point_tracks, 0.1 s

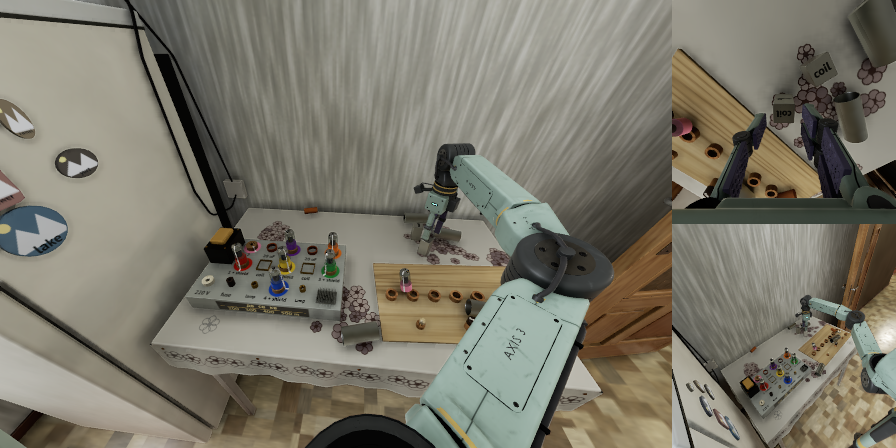R 308 21 730, 0 79 61, 70 -43 56, 45. Base. Head 20 38. Camera 565, 0 -79 -62
0: (440.2, 197.9, 0.657)
1: (424.8, 234.2, 0.712)
2: (434.1, 225.2, 0.748)
base: (0.000, 0.000, 0.000)
head: (0.350, 0.663)

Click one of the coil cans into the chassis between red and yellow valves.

0: (439.9, 198.5, 0.658)
1: (424.4, 234.6, 0.713)
2: (434.0, 225.7, 0.749)
